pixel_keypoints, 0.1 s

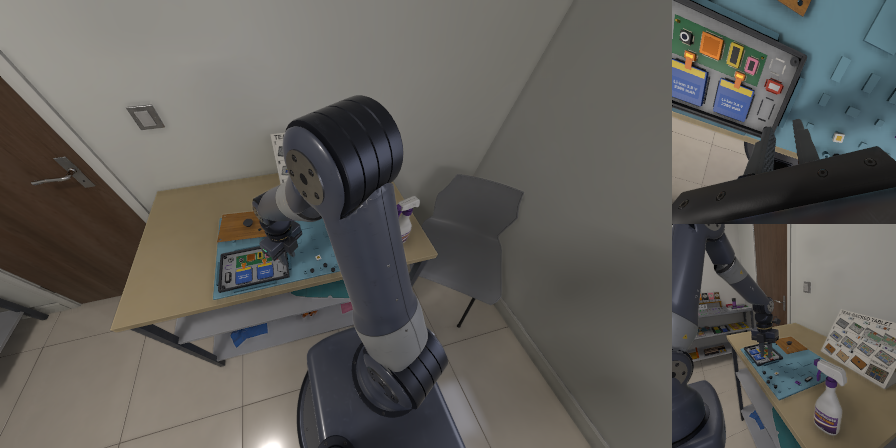R -148 100 709, 0 63 78, 60 -62 51, 25. Base. Camera 675, 0 -63 -77

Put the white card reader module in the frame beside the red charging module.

R463508519462549520473538513 B500500500
